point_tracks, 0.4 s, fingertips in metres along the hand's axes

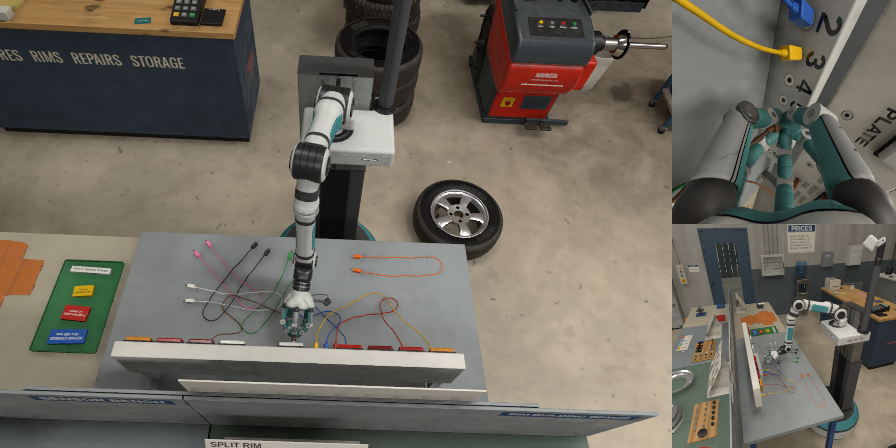R -139 369 1508, -14 99 -1, -62 -9 -78, 5, tips 0 -16 145, 7 -7 141, 4 3 139, -5 9 141, -15 3 144. Base. Camera 2393, 4 -54 -84
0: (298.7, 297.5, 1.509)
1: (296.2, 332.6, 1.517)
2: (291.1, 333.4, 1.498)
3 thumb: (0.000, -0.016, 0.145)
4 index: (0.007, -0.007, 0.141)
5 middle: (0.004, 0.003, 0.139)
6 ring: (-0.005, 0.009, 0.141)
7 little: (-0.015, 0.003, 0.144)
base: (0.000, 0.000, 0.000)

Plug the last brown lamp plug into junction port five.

0: (298.3, 297.6, 1.509)
1: (295.4, 332.8, 1.515)
2: (291.3, 333.3, 1.500)
3 thumb: (0.000, 0.000, 0.136)
4 index: (-0.006, 0.002, 0.132)
5 middle: (-0.005, -0.006, 0.131)
6 ring: (0.003, -0.005, 0.131)
7 little: (0.010, 0.001, 0.129)
